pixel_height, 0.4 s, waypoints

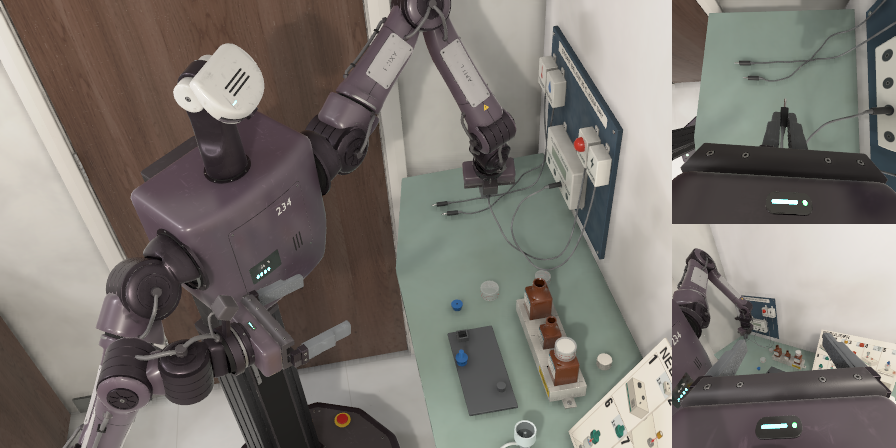R -147 849 707, 81 16 57, 58 -3 -81, 110. L 178 1249 1338, 3 92 38, 100 -2 -4, 10. Base. Camera 1407, -10 70 71, 99 14 0

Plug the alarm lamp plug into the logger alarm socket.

R317305558500500500500 L502169172503580498490 B500500500
